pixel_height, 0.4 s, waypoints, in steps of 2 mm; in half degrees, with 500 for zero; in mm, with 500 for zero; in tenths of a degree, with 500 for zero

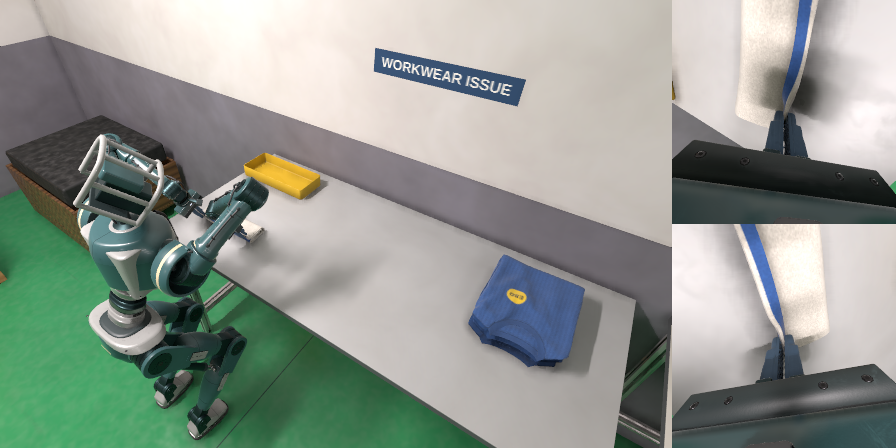R -383 1076 1169, 27 90 34, 53 -44 73, 5. L -587 1076 1299, 26 90 36, -52 44 -73, 4. Base. Camera 1923, 0 66 75, 100 0 0

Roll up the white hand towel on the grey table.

R242229433500500500501 L200209434500500500497 B500500500
